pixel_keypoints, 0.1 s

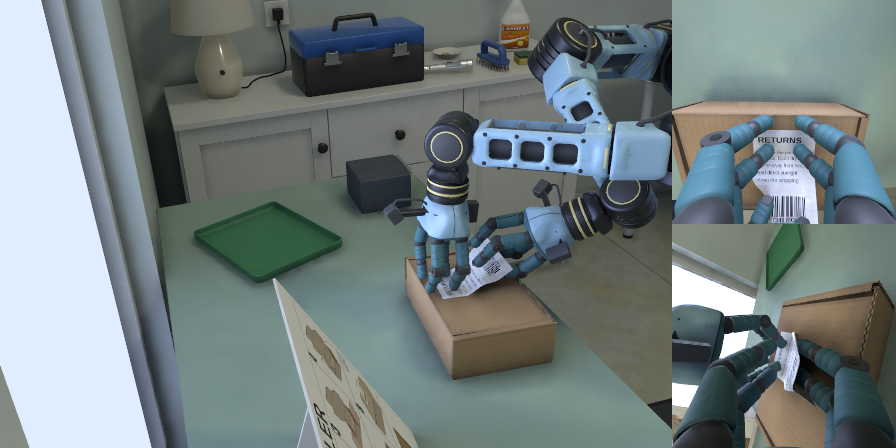R 226 49 1072, -83 38 41, 55 51 66, 18, tips 19 -15 131, 19 20 131, -19 18 131, -19 -16 131. L 156 80 1070, -2 89 45, -20 -45 87, 22, tips 19 19 131, 19 -19 131, -19 -19 131, -19 19 131. Base. Camera 661, -6 -88 -46

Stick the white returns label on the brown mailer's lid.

R720503500641539501650555499t500499500i500496501m500503500r500500500 L608479504596575502604593506t500500500i500500500m500498501r500500501 B500500500
